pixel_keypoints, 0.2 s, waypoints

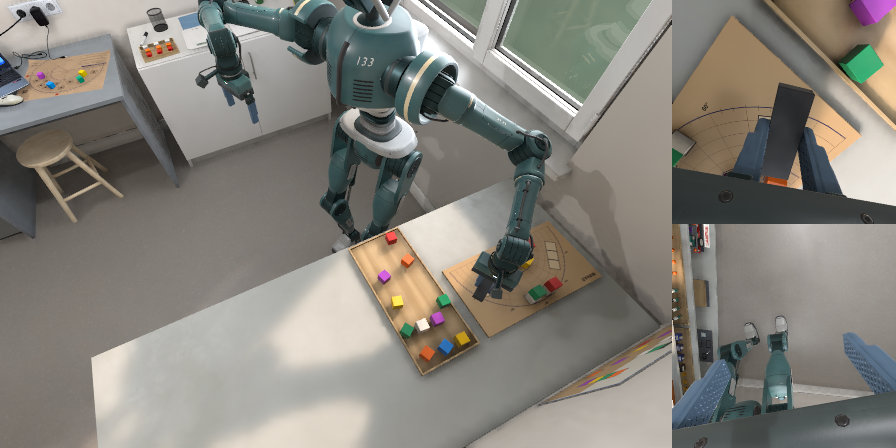R -285 -348 1072, 3 55 83, -71 -57 41, 110. L 428 178 1009, 3 55 83, -81 -48 35, 29. Base. Camera 1050, -3 -55 -83

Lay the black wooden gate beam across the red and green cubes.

R395276500 L684561494661582495673596495 B500500500
